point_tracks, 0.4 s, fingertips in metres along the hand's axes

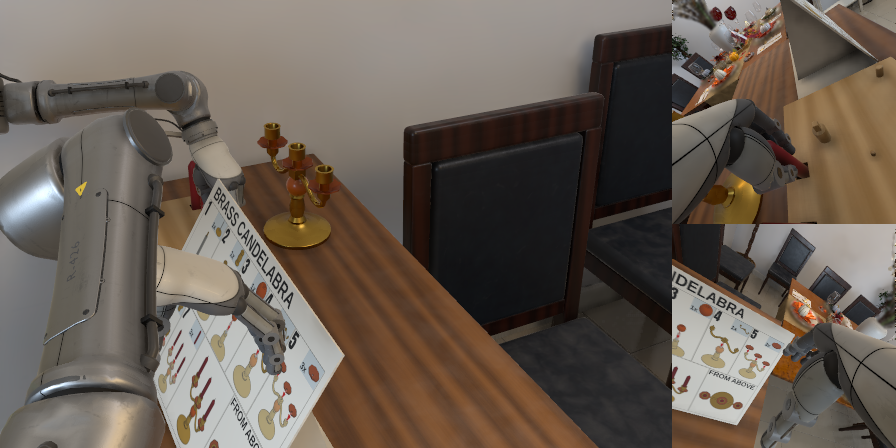R -128 132 759, -2 85 53, 97 -12 22, 104, tips 9 -10 133, 25 112 135, 7 113 135, -11 113 131. L -213 -6 1379, -3 85 53, -68 -40 62, 13, tips 16 -35 134, 26 -64 135, 7 -66 135, -11 -43 67. Base. Camera 806, 2 -85 -53
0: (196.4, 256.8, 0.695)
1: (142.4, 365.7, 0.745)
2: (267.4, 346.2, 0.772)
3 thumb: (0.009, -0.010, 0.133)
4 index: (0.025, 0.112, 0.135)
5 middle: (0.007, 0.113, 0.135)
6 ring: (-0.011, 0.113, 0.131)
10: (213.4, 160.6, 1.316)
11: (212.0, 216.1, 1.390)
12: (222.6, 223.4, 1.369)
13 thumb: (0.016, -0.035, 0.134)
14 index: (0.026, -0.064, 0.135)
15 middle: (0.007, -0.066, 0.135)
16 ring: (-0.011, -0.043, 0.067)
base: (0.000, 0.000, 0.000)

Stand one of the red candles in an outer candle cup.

0: (196.2, 256.8, 0.694)
1: (142.3, 365.8, 0.745)
2: (267.3, 346.3, 0.772)
10: (213.3, 150.9, 1.307)
11: (213.9, 208.6, 1.376)
12: (220.5, 213.1, 1.364)
13 thumb: (0.016, -0.045, 0.131)
14 index: (0.025, -0.060, 0.134)
15 middle: (0.007, -0.060, 0.133)
16 ring: (-0.011, -0.044, 0.063)
